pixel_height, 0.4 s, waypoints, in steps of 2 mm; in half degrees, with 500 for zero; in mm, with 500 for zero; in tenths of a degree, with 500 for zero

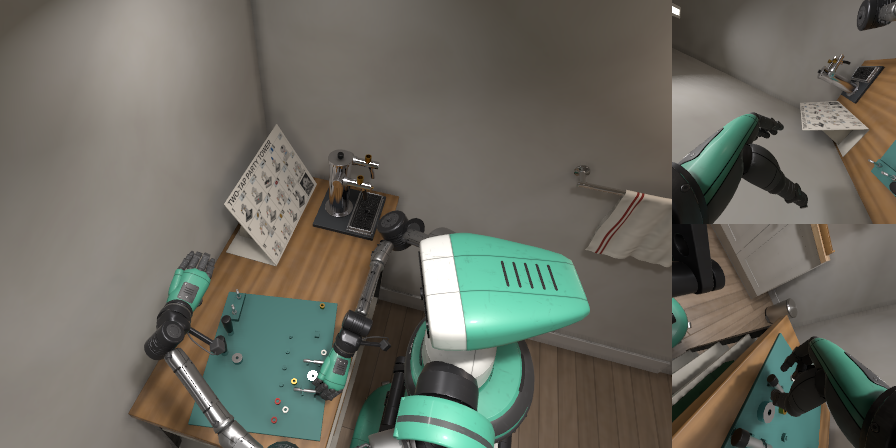R -10 1246 470, -42 90 6, -12 0 -99, 19, tips 15 23 124, 15 71 125, 7 44 74, -10 41 64, -22 40 58. L -310 922 592, -25 76 60, -39 49 -78, 96, tips 15 12 123, 21 -106 124, 4 -106 125, -13 -107 122, -28 -104 102. Base. Camera 2084, 1 76 65, 100 -2 0

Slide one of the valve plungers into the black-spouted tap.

R322386418500501496499t500501500i500499500m500500499r500499502l500499501 L198282581 B500500500
